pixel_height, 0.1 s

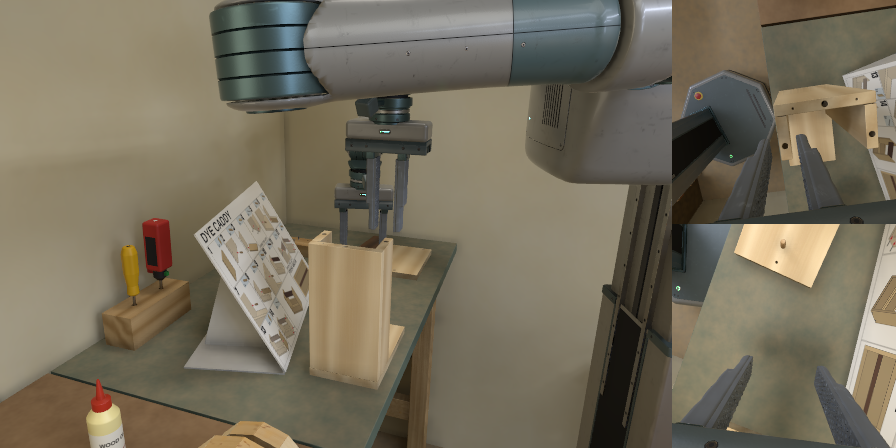R 64 419 1098, 0 100 0, -100 0 9, 72. L 83 246 800, 0 100 0, -94 0 34, 30. Base. Camera 538, 0 30 95, 100 0 0

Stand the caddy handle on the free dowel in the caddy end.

R358245115500512500500 L385221292500500500501 B500500500
